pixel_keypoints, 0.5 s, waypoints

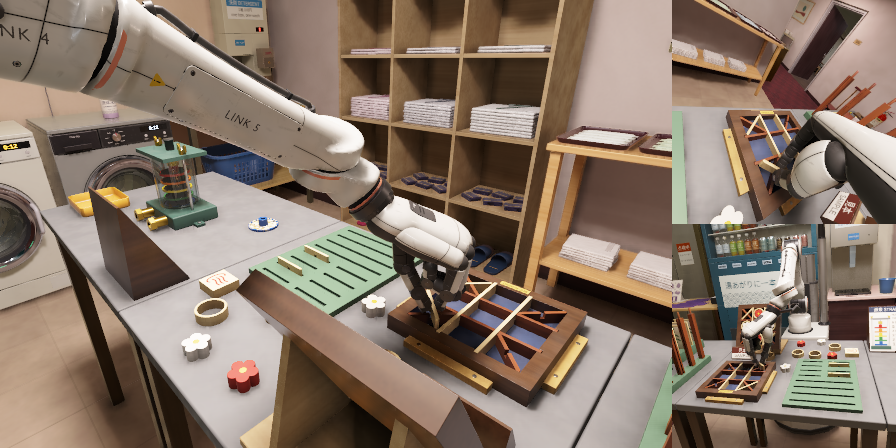R 151 120 620, 12 89 44, 99 -7 -13, 0, tips 22 55 176, 24 78 178, 9 64 89, -14 61 80, -31 59 72. Base. Camera 416, -2 -92 -40

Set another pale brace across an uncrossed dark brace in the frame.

R594513511588615505601614505t502510497i501490497m500500500r500500500l501500500 B500500500
